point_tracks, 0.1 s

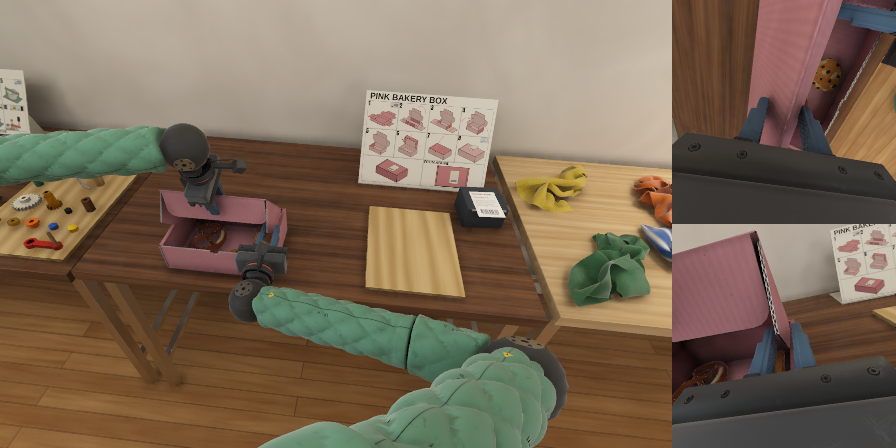R -162 16 904, 7 -69 72, 100 6 -4, 20. L -286 -53 874, 0 44 90, -9 89 -44, 39. Base. Camera 1528, 3 -73 -68
0: (259.2, 266.9, 0.817)
1: (261.8, 228.9, 0.904)
2: (277.8, 229.9, 0.903)
10: (199.6, 172.8, 0.766)
11: (213.1, 211.9, 0.861)
12: (218.9, 190.5, 0.887)
base: (0.000, 0.000, 0.000)

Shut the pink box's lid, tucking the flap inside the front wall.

0: (259.1, 267.9, 0.814)
1: (261.6, 229.7, 0.902)
2: (277.6, 230.6, 0.900)
10: (199.5, 173.1, 0.767)
11: (213.2, 211.8, 0.862)
12: (218.8, 190.6, 0.887)
